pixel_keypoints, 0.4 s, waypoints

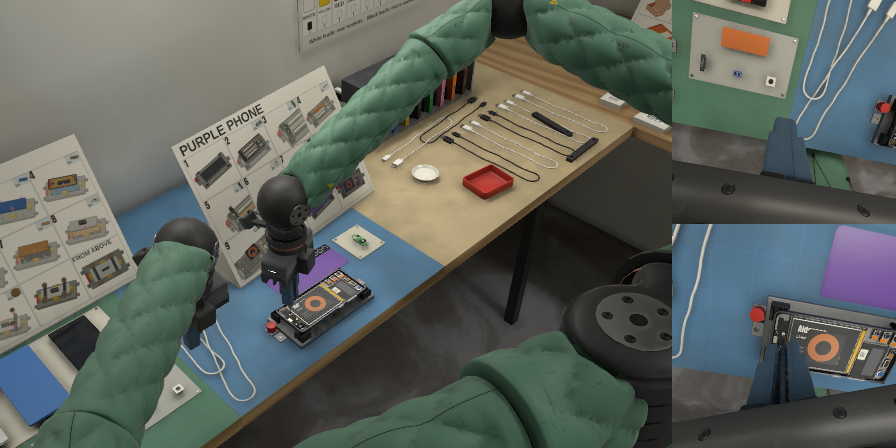R -82 126 1287, 0 77 63, 39 -59 71, 9. L -224 179 1124, -10 69 71, 72 -44 53, 0. Base. Camera 994, 0 -77 -64

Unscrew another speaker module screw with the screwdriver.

R449529499447606506459604493 L353599500 B500500500
